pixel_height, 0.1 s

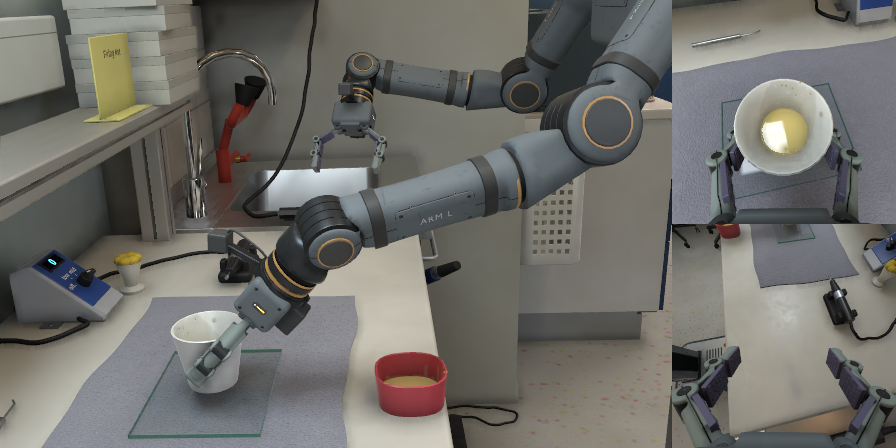R 2 311 1323, -19 73 -65, -96 0 28, 106. L -172 412 786, -67 73 16, 23 0 97, 76. Camera 462, -1 30 95, 100 5 0

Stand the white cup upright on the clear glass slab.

R344170151500500500500 L211361042500500500492
